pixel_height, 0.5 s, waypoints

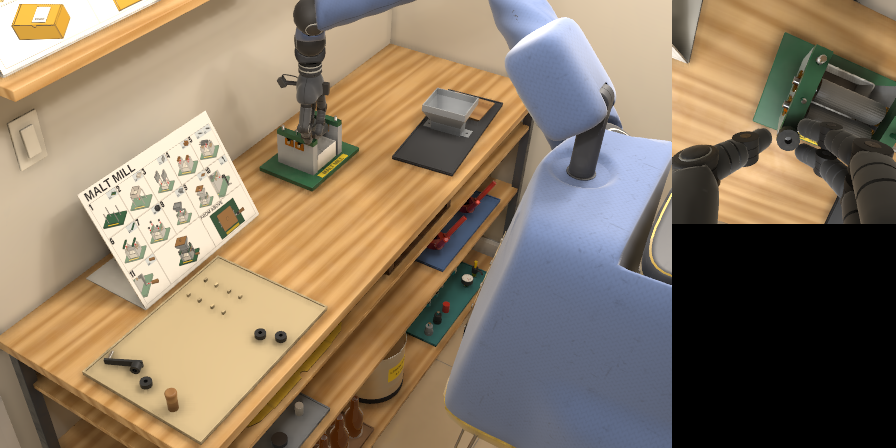R -59 1148 1819, -1 100 -1, 26 1 97, 27, tips 0 -25 176, 15 24 178, -15 24 178. Base. Camera 1297, 0 63 78, 100 -1 0

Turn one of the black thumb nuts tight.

R310132149500500500490t500508500i500497500m500498500 B500500500
